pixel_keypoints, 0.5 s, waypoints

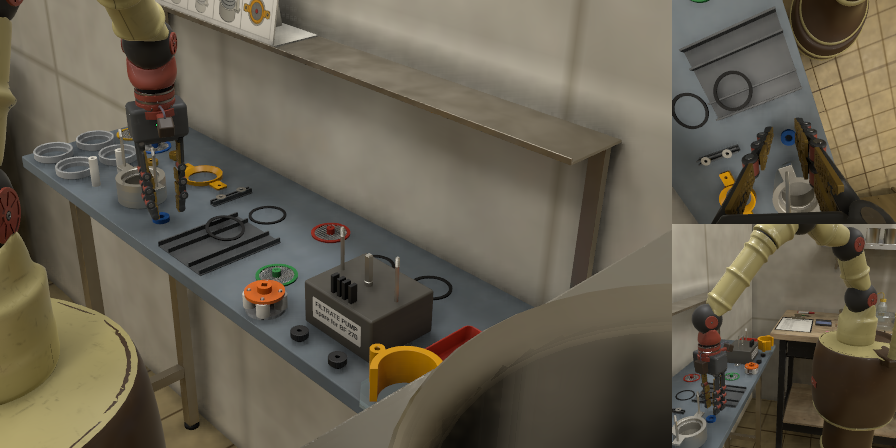R -289 -38 1547, 1 88 47, -92 19 -34, 35. Camera 748, 0 -88 -48

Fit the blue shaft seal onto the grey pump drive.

R319367510340459511310468510
